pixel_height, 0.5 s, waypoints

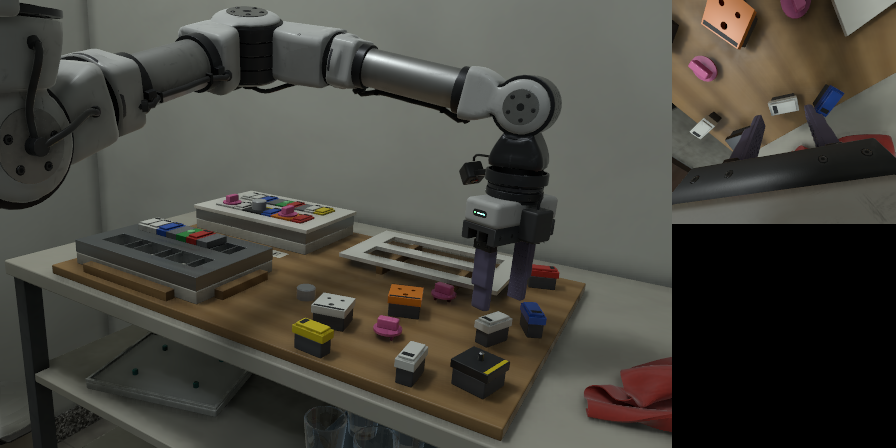R 210 259 640, -1 100 0, 81 1 59, 57. Base. Camera 339, 1 27 96, 100 -5 0

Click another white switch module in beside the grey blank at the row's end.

R494310056500500500500 B500500500
